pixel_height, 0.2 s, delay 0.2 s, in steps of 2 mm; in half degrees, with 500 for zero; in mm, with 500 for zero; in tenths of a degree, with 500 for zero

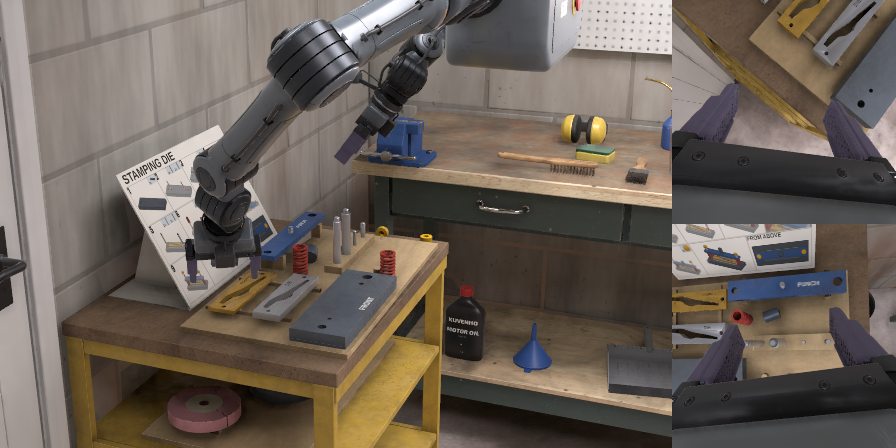R 23 621 2171, -59 80 10, 24 6 97, 94. L -198 690 1667, -9 82 57, 99 0 15, 94. Base. Camera 1710, 0 34 94, 100 1 0

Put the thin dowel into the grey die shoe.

R356149544505490496500 L223270510 B500500500
